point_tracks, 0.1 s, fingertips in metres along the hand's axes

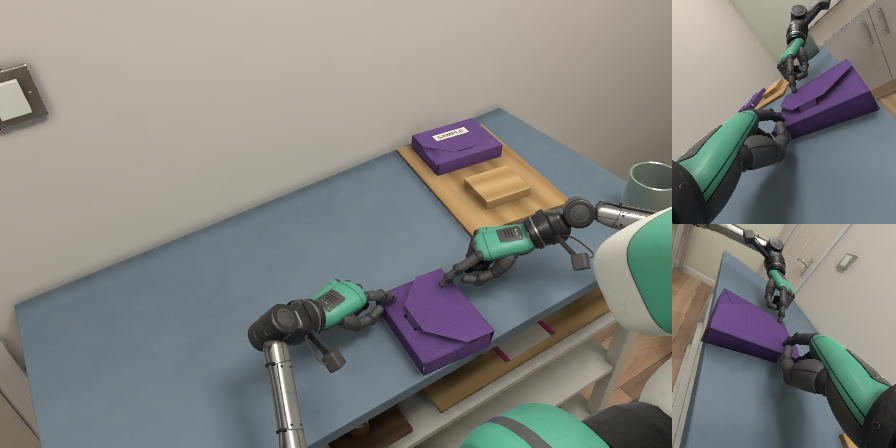R 253 110 1068, -30 73 62, -95 -21 -22, 0, tips 32 78 95, 29 110 121, 5 41 64, -10 38 59, -22 37 54. L 52 175 1027, 36 48 80, -62 77 -18, 0, tips 33 -78 94, 29 -110 121, 5 -40 64, -10 -37 59, -22 -37 54. Base. Camera 822, -8 -75 -66
0: (503.6, 236.0, 0.994)
1: (477.4, 283.8, 1.070)
2: (467.6, 281.8, 1.065)
3 thumb: (0.032, 0.078, 0.095)
4 index: (0.029, 0.110, 0.121)
5 middle: (0.005, 0.041, 0.064)
6 ring: (-0.010, 0.038, 0.059)
7 little: (-0.022, 0.037, 0.054)
10: (340.0, 295.9, 0.932)
11: (360.7, 326.5, 1.025)
12: (367.6, 317.5, 1.029)
13 thumb: (0.033, -0.078, 0.094)
14 index: (0.029, -0.110, 0.121)
15 middle: (0.005, -0.040, 0.064)
16 ring: (-0.010, -0.037, 0.059)
17 little: (-0.022, -0.037, 0.054)
base: (0.000, 0.000, 0.000)

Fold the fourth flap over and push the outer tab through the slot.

0: (500.7, 236.4, 0.994)
1: (474.9, 284.1, 1.070)
2: (465.1, 282.1, 1.066)
3 thumb: (0.033, 0.078, 0.094)
4 index: (0.028, 0.109, 0.122)
6 ring: (-0.010, 0.038, 0.060)
7 little: (-0.022, 0.037, 0.055)
10: (340.9, 296.9, 0.935)
11: (360.6, 328.3, 1.028)
12: (367.5, 319.3, 1.032)
14 index: (0.028, -0.100, 0.124)
17 little: (-0.022, -0.038, 0.054)
